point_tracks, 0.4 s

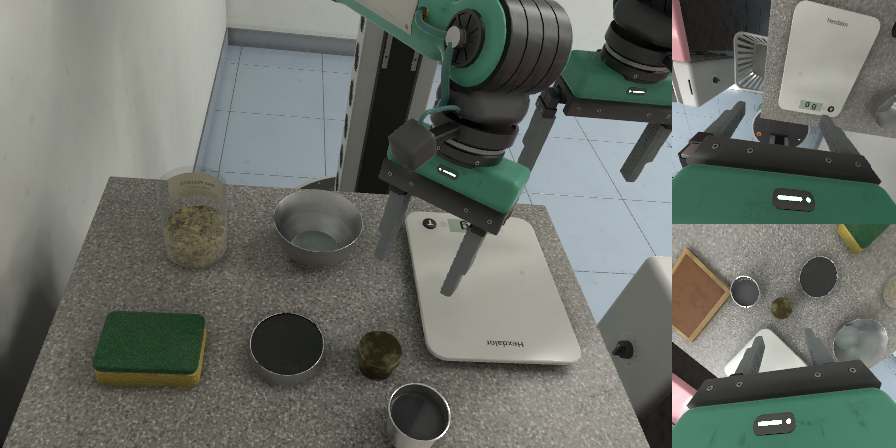R 77 36 528, -23 81 53, -83 -45 32, 60. L 266 -65 615, -11 71 70, -99 -6 -10, 110. Camera 504, 12 -71 -70
0: (462.3, 148.3, 0.464)
1: (455.6, 282.3, 0.515)
2: (380.5, 242.3, 0.540)
10: (632.0, 64.3, 0.531)
11: (521.9, 159.4, 0.609)
12: (634.9, 167.7, 0.622)

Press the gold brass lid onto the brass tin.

0: (468.4, 139.5, 0.468)
1: (460.9, 273.1, 0.519)
2: (386.2, 233.6, 0.545)
10: (631.4, 64.4, 0.532)
11: (521.3, 159.4, 0.609)
12: (634.3, 167.7, 0.622)
